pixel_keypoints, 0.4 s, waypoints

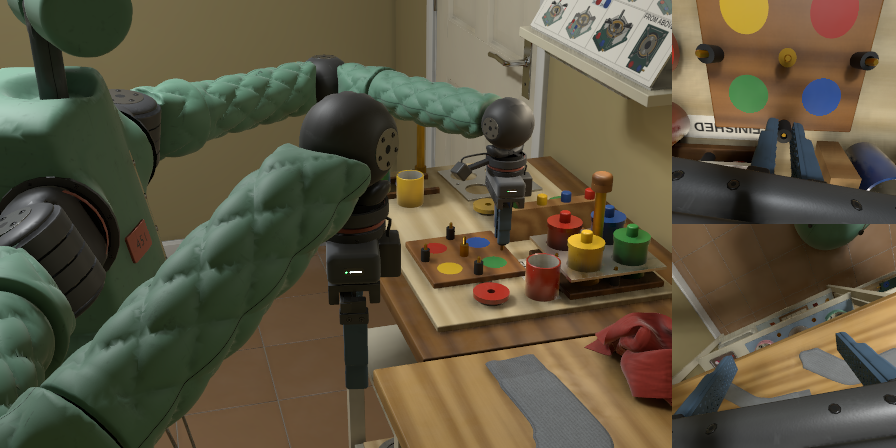R 18 115 887, 3 91 42, -1 -42 91, 110. L 298 18 1613, 3 91 42, -4 -42 91, 15. Base. Camera 1603, -4 -91 -42

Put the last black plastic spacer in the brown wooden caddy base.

L667429503662516501666527505 B500500500
